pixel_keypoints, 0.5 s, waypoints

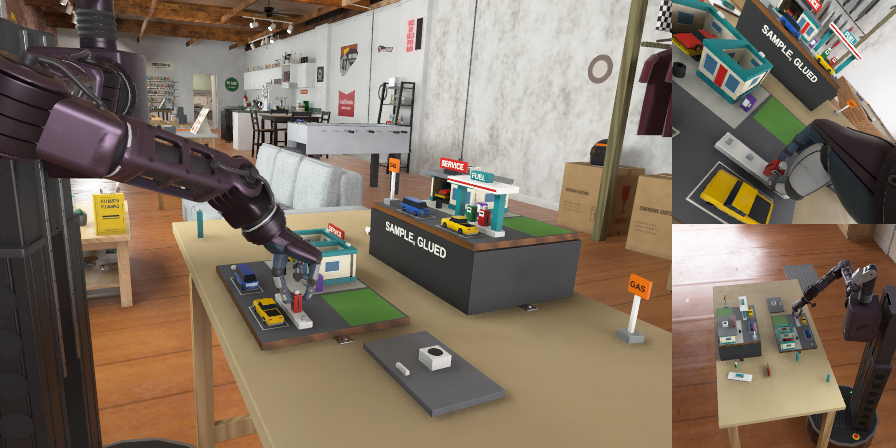R -60 108 736, -3 97 24, 93 -6 36, 10, tips 12 24 104, 12 55 105, 6 38 53, -9 36 47, -19 35 43. Base. Camera 1187, 3 -97 -25

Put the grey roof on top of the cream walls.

R461478497450595496471591498t501498500i500502500m499499508r500498509l500498506 B500500500
